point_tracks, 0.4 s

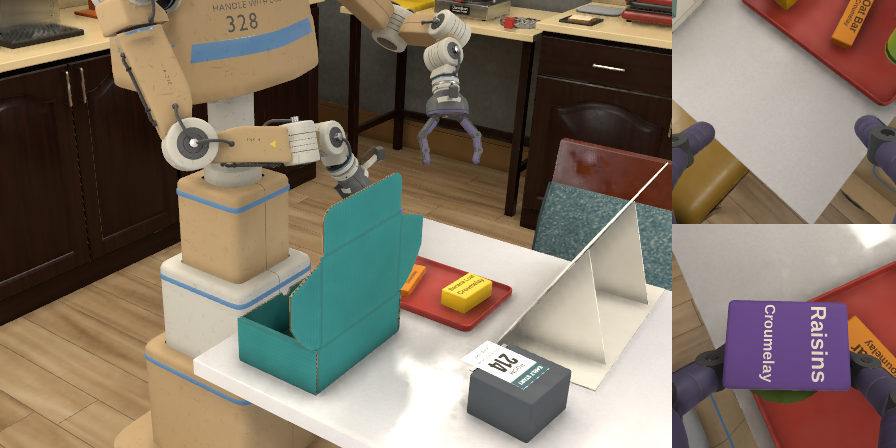R 97 -11 1729, 52 64 57, 42 38 -82, 49, tips 0 -33 146, 0 33 146. L 250 -144 1817, 5 98 -20, -99 3 -10, 93, tips 0 55 146, 0 -54 147. Base. Camera 816, 2 -91 -42
0: (352.6, 179.0, 1.660)
1: (374.5, 211.6, 1.757)
2: (390.2, 224.1, 1.700)
3: (0.000, -0.033, 0.146)
4: (0.000, 0.033, 0.146)
10: (446.2, 104.0, 1.841)
11: (424.7, 157.1, 1.811)
12: (475.5, 156.1, 1.823)
13: (0.000, 0.055, 0.146)
14: (0.000, -0.054, 0.147)
base: (0.000, 0.000, 0.000)

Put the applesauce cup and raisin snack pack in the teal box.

0: (329.1, 177.3, 1.580)
1: (357.3, 213.9, 1.666)
2: (367.7, 224.6, 1.620)
3: (0.000, -0.019, 0.143)
4: (0.000, 0.014, 0.142)
10: (446.1, 103.9, 1.840)
11: (424.7, 157.1, 1.811)
12: (475.4, 156.0, 1.822)
13: (0.000, 0.054, 0.146)
14: (0.000, -0.054, 0.146)
